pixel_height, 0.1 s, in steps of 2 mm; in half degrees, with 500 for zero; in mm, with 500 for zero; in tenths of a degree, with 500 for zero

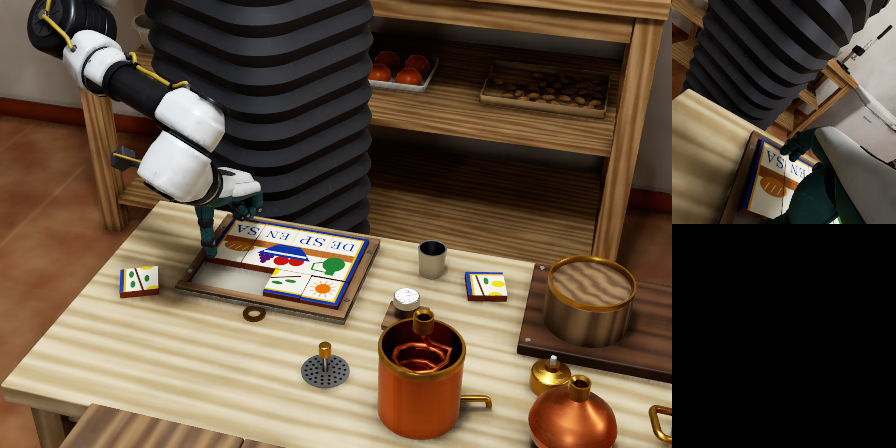R -162 763 1130, 7 99 13, 44 -15 89, 79, tips 15 -1 124, 24 93 126, 6 93 125, -10 40 66, -21 39 60. Base. Camera 1579, 0 56 83, 100 0 0

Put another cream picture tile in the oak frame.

R226222414499530501499t500500500i500500500m500501500r500500500l500500500 B500500500
